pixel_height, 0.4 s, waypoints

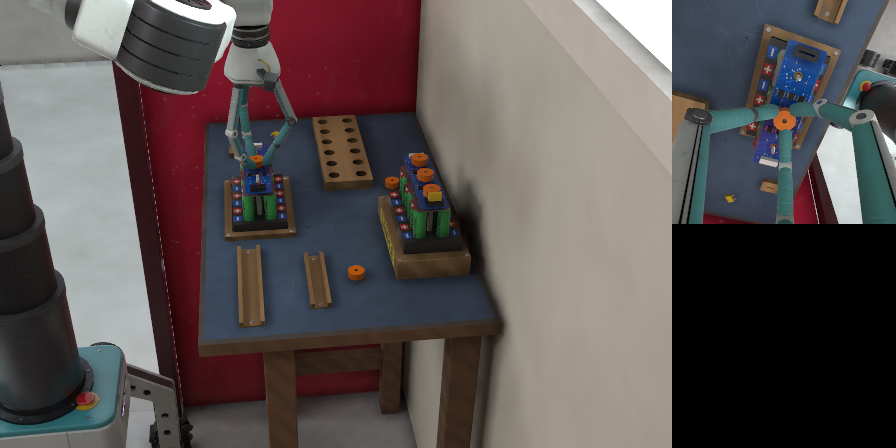R -133 706 1280, -1 100 0, -99 -1 11, 18, tips 0 -13 198, 12 6 199, -16 11 199. Camera 804, 0 55 84, 100 1 0

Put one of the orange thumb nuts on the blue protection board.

R257157098500612500485t500508497i482494494m512487495
